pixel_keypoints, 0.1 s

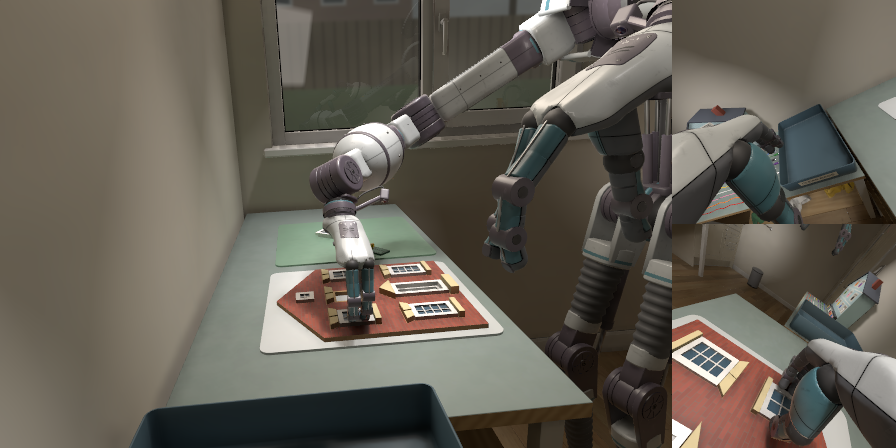R 42 153 860, 4 97 25, 10 25 -96, 43, tips 22 23 153, 30 87 155, 6 87 155. L 204 7 391, 2 97 26, 95 -10 29, 119, tips 21 13 152, 30 -130 154, 6 -130 154. Base. Camera 418, -5 -96 -26

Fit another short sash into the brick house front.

R519531501518612498523631504t500505500i500499500m500500500 L751295499 B500500500
